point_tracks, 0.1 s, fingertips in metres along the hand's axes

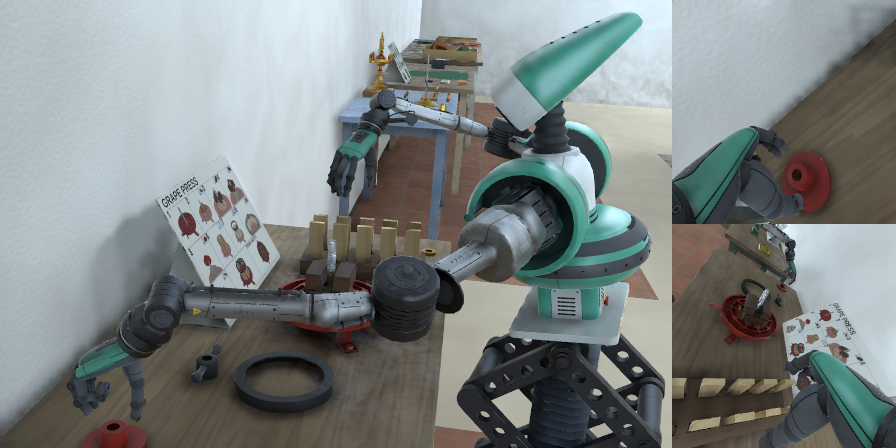R 52 -89 1801, -4 95 32, -64 22 -74, 95, tips 15 -9 124, 21 100 126, 4 102 125, -13 103 121, -28 102 104. L -336 276 1113, -3 95 32, 97 11 -23, 60, tips 15 -10 125, 24 -84 126, 7 -84 125, -10 -40 66, -21 -39 60. Base. Camera 697, 4 -95 -32
0: (358.9, 137.7, 1.763)
1: (370.5, 181.9, 1.844)
2: (341.5, 190.7, 1.759)
3 thumb: (0.015, -0.009, 0.124)
4 index: (0.021, 0.100, 0.126)
5 middle: (0.004, 0.102, 0.125)
6 ring: (-0.013, 0.103, 0.121)
7 little: (-0.028, 0.102, 0.104)
10: (106.5, 334.8, 1.075)
11: (135.4, 411.3, 1.104)
12: (88.0, 402.1, 1.123)
13 thumb: (0.015, -0.010, 0.125)
14 index: (0.024, -0.084, 0.126)
15 middle: (0.007, -0.084, 0.125)
16 ring: (-0.010, -0.040, 0.066)
17 little: (-0.021, -0.039, 0.060)
base: (0.000, 0.000, 0.000)

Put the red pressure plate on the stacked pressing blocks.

0: (358.9, 137.7, 1.762)
1: (370.5, 181.8, 1.843)
2: (341.5, 190.8, 1.758)
4 index: (0.021, 0.102, 0.125)
10: (106.6, 337.0, 1.076)
11: (135.3, 413.5, 1.105)
12: (87.7, 404.1, 1.123)
13 thumb: (0.015, -0.009, 0.125)
16 ring: (-0.010, -0.040, 0.067)
